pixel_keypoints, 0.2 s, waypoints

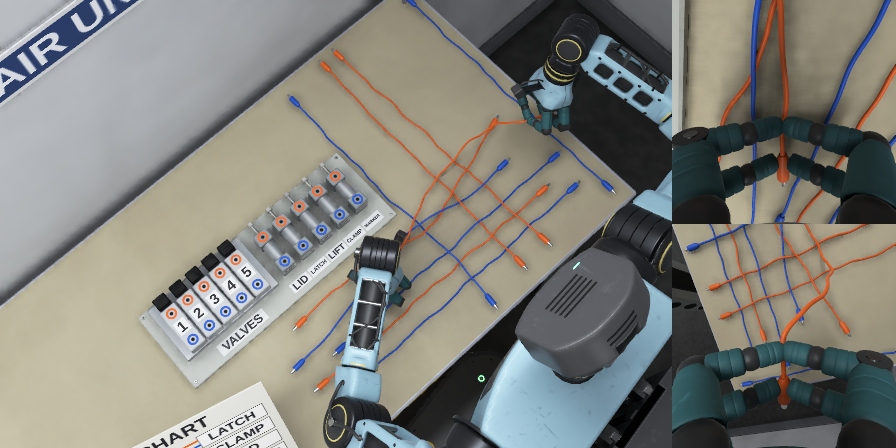R 386 -197 1653, -13 56 82, -40 -79 47, 0, tips 19 -5 107, 19 5 107, -19 10 107, -19 -10 108. L 92 127 1743, 6 31 95, 86 47 -21, 0, tips 19 6 109, 19 -7 109, -19 -12 108, -19 10 108. Base. Camera 1703, -4 -33 -94

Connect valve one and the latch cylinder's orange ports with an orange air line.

R717284500t500511491i500484484m500484485r500518483 L543567498548593498539586498t500497498i500504498m500503499r500497499 B500500500
